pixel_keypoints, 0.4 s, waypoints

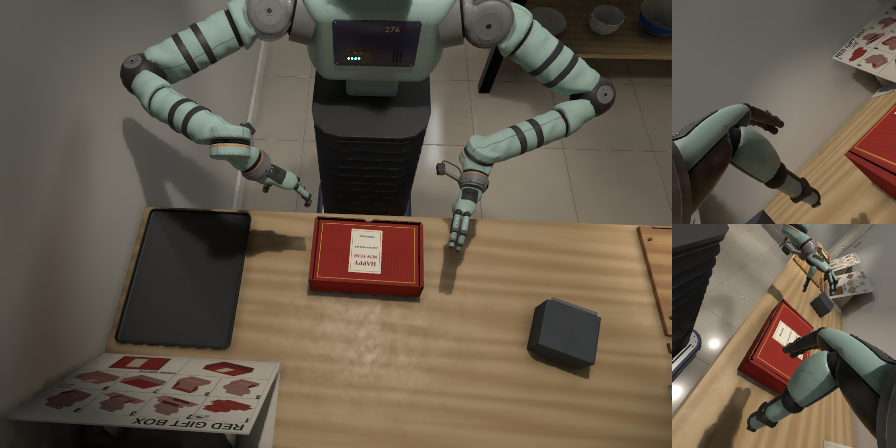R -112 -66 1001, -4 42 91, 97 25 -8, 81, tips 13 -10 103, 18 85 105, 4 90 105. L 261 30 980, -19 92 35, 21 -31 93, 81, tips 12 10 103, 17 -89 104, 3 -89 105. Base. Camera 1924, -3 -44 -90

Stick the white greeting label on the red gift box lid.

R446414499429448499471464500t500500500i500503498m500500500 L632444500615509500616532500t500500500i500500500m500500500 B500500500
